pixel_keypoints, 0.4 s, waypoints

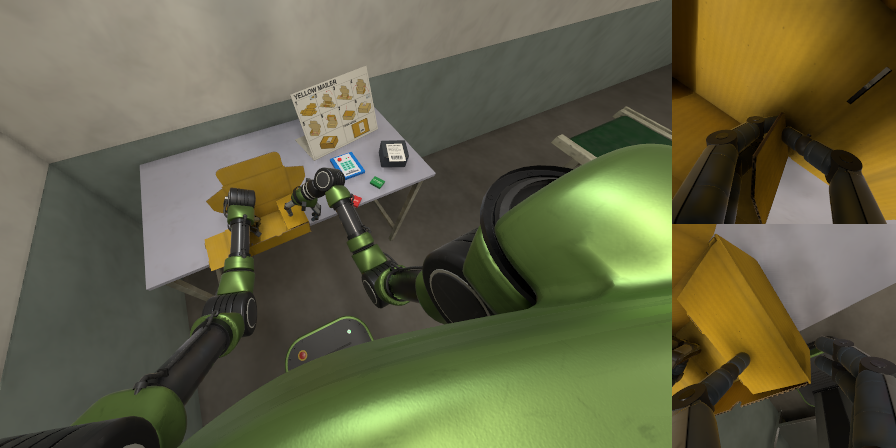R -129 -36 872, -18 48 86, 98 10 15, 71, tips 0 -46 145, 12 42 147, -12 41 146. L -343 14 919, -2 14 99, -59 79 -13, 0, tips 0 5 141, 12 -9 144, -12 -7 145. Base. Camera 821, 0 -50 -87

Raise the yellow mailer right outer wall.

R468458502457483504475487500t500512501i500500500m500500500 L404497502415506502418501502t500479487i500523490m500520489 B500500500
